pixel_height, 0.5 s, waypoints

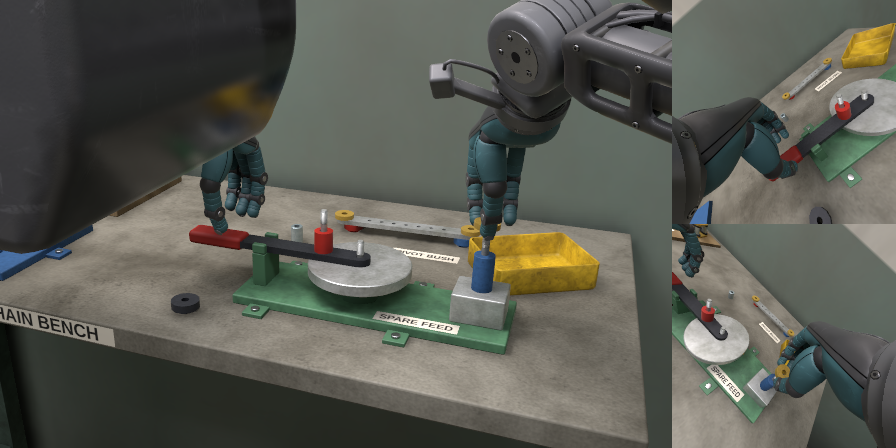R 155 260 658, 0 100 0, 4 0 100, 19, tips 15 31 124, 21 65 125, 3 65 125, -12 60 121. L -113 294 756, 5 100 0, -47 3 -88, 39, tips 15 -19 124, 21 -74 125, 4 -74 125, -13 -75 121. Base. Camera 383, 0 38 93, 100 -1 0

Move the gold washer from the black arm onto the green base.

R485227115499500500485t501509498i499494498m501496498r500500500 L234213089500500500499t500500500i500500500m500500500r500500500 B500500500
